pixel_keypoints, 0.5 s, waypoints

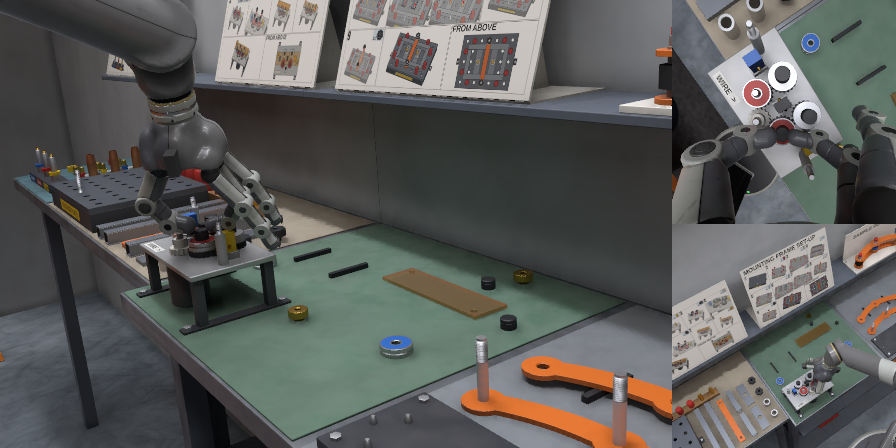R -186 8 1033, 10 83 54, 99 -7 -8, 12, tips 0 -21 158, 30 97 175, 0 15 159, -30 99 175. Base. Camera 388, -9 -96 -27

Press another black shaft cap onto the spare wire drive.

R349389500360503499373502500t500502500i500497501m500495500r500500500 B500500500
